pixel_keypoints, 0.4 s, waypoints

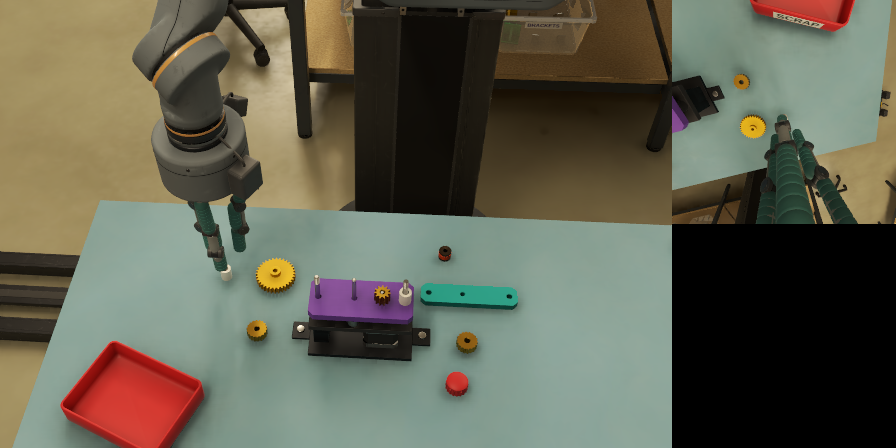R -140 29 1029, 3 64 76, -91 34 -25, 26. Base. Camera 857, -2 -65 -76

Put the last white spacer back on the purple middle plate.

R376474535406557532373576532 B500500500
